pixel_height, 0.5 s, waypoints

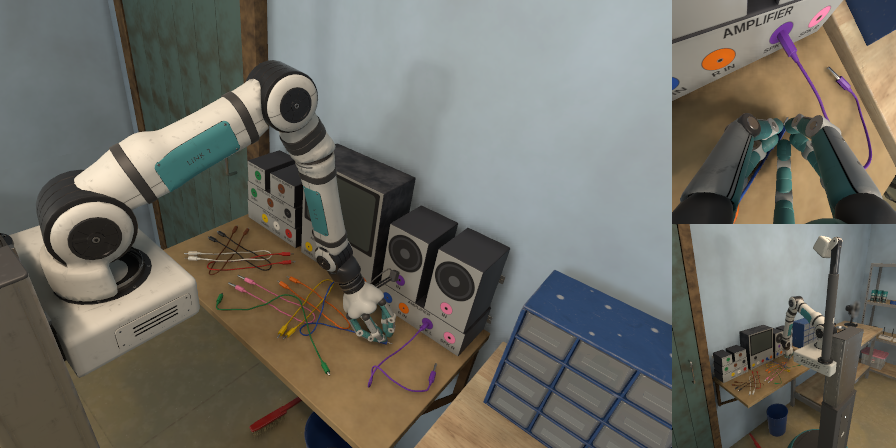R 171 819 760, 54 82 -19, -55 17 -82, 15, tips 0 -16 147, 15 -5 147, 9 12 147, -9 13 147, -15 -5 147. Base. Camera 853, 4 55 83, 100 -7 0

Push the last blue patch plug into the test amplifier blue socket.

R381337016500499500499t500500500i500500500m500500500r500500500l500500500 B500500500
